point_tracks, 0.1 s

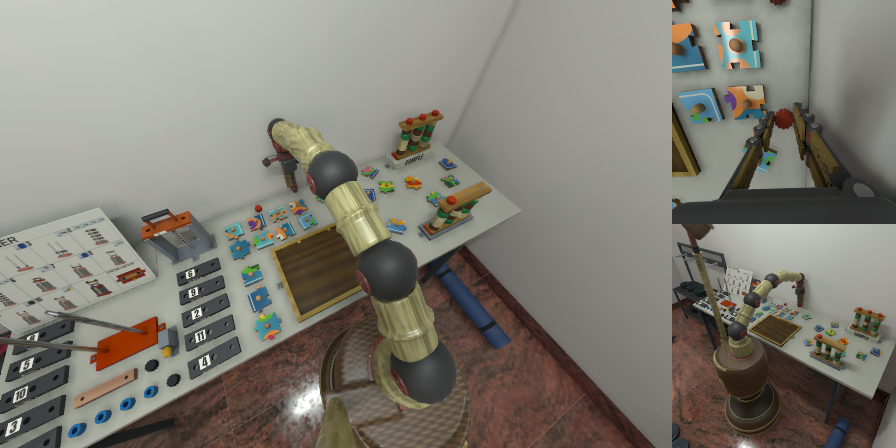R -195 -173 1018, 1 56 83, -46 -74 50, 30. Base. Head -9 56. Camera 822, 1 -55 -83
0: (287.2, 164.5, 0.919)
1: (294.2, 188.6, 1.006)
2: (290.2, 181.3, 1.031)
base: (0.000, 0.000, 0.000)
head: (-0.159, 0.977)

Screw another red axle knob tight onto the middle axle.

0: (292.9, 160.9, 0.896)
1: (299.5, 185.2, 0.985)
2: (295.2, 179.5, 1.005)
